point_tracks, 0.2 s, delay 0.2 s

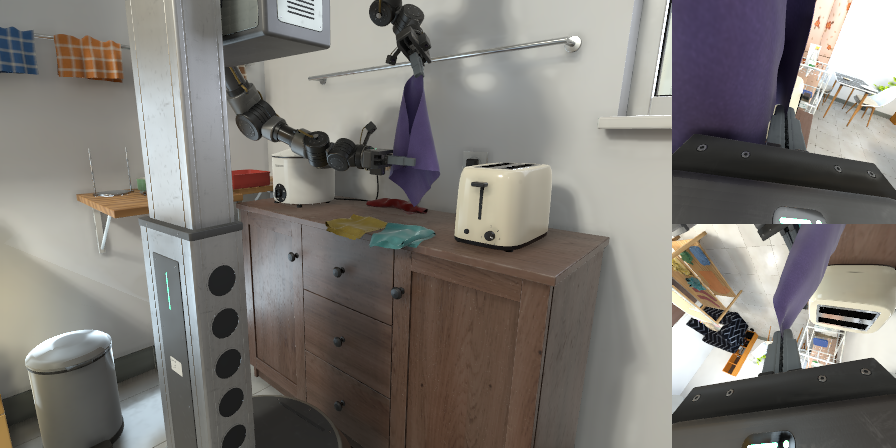R 221 -401 1064, 5 89 -46, 64 33 70, 2. L 202 -166 1065, 88 17 -44, -47 21 -86, 2. Base. Camera 1080, -1 -97 -23
0: (411.4, 42.0, 1.119)
1: (415.7, 70.1, 1.056)
2: (419.7, 74.9, 1.071)
10: (369.3, 156.6, 1.118)
11: (409.3, 161.0, 1.056)
12: (411.8, 160.4, 1.075)
base: (0.000, 0.000, 0.000)

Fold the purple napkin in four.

0: (411.4, 42.0, 1.119)
1: (415.8, 70.2, 1.056)
2: (419.5, 74.6, 1.070)
10: (369.2, 156.5, 1.118)
11: (409.1, 161.0, 1.054)
12: (411.9, 160.3, 1.075)
